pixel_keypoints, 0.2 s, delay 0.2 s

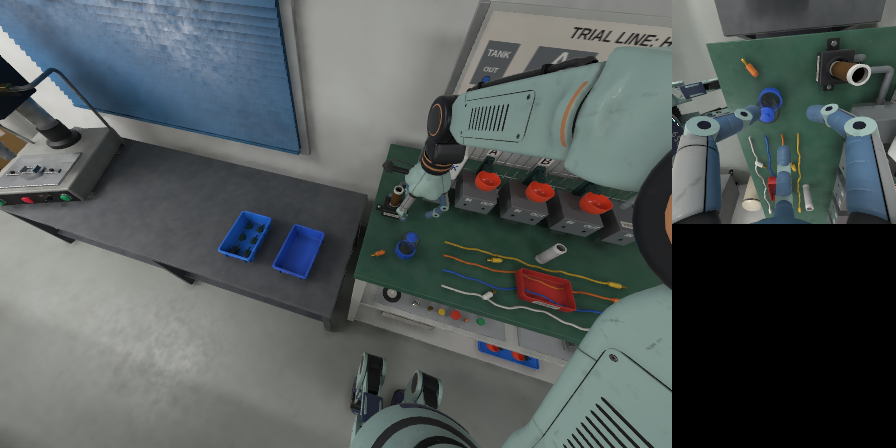R 200 -38 598, 0 54 84, 78 -52 33, 60, tips 0 -38 146, 33 19 147, -33 19 147. Base. Camera 647, 0 -54 -84

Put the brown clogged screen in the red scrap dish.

R580384601555436607581436563t500500500i499500500m499500500 B500500500
